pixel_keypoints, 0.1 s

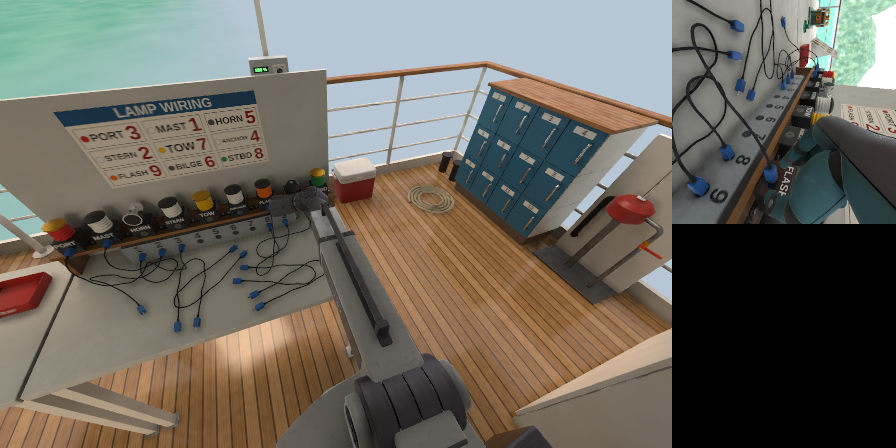R -220 -56 984, -24 -8 97, -95 23 -22, 12, tips 15 26 121, 15 72 123, 7 33 78, -8 29 71, -17 31 63. Base. Camera 836, 0 -71 -71

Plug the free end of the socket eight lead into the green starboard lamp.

R450476512459473511448475516t500498500i500499500m500501506r499501503l500500502 B500500500
